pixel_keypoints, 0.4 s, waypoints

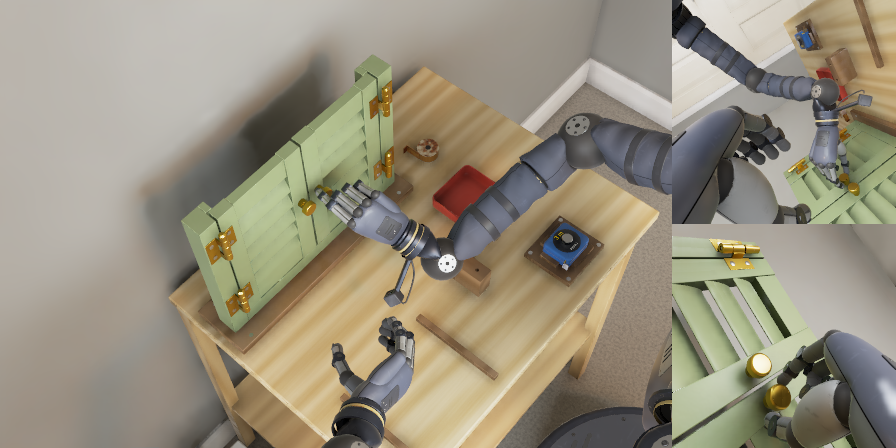R -13 -48 1539, -73 -54 41, -40 -13 -90, 16, tips 14 27 124, 17 70 125, 6 45 69, -10 42 62, -22 41 55. L 37 170 1280, -37 -57 73, -93 20 -31, 55, tips 15 -11 124, 21 -82 125, 4 -82 125, -13 -83 121, -28 -84 109. Base. Camera 1481, -7 -54 -84

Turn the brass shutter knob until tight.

R545514500494458495489455504t490512499i512488499m500500499r500500500l500500500 L561770500500688499552668500t500501500i500500500m501500500r500500500l500500500
